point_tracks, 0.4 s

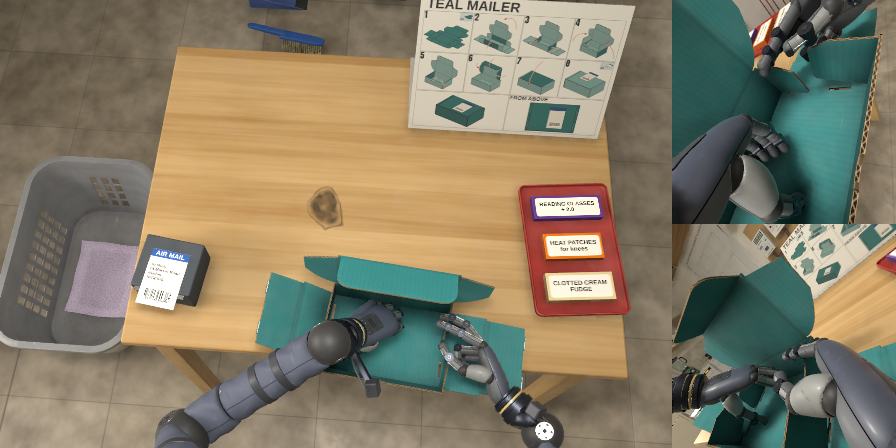R 191 243 1309, -98 -12 17, 18 -91 37, 37, tips 27 62 114, 24 105 125, 6 124 121, -10 41 66, -22 39 59. L 82 225 1389, 0 36 93, -82 53 -21, 53, tips 14 -12 124, 21 -79 126, 4 -81 125, -12 -82 121, -28 -84 109. Base. Camera 2124, -1 -39 -92
0: (504.5, 364.9, 1.288)
1: (436.3, 370.1, 1.298)
2: (440.2, 339.7, 1.320)
3: (0.027, 0.062, 0.114)
4: (0.024, 0.105, 0.125)
5: (0.006, 0.124, 0.121)
6: (-0.010, 0.041, 0.066)
7: (-0.022, 0.039, 0.059)
10: (381.0, 323.9, 1.277)
11: (362.0, 348.4, 1.381)
12: (391.9, 327.4, 1.397)
13: (0.014, -0.012, 0.124)
14: (0.021, -0.079, 0.126)
15: (0.004, -0.081, 0.125)
16: (-0.012, -0.082, 0.121)
17: (-0.028, -0.084, 0.109)
base: (0.000, 0.000, 0.000)

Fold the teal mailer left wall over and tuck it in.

0: (504.5, 363.7, 1.292)
1: (436.8, 367.1, 1.303)
2: (440.0, 341.0, 1.323)
5: (0.003, 0.107, 0.127)
7: (-0.021, 0.039, 0.059)
10: (379.3, 325.2, 1.288)
11: (361.0, 349.4, 1.392)
12: (390.7, 328.4, 1.407)
13: (0.015, -0.013, 0.124)
14: (0.021, -0.081, 0.126)
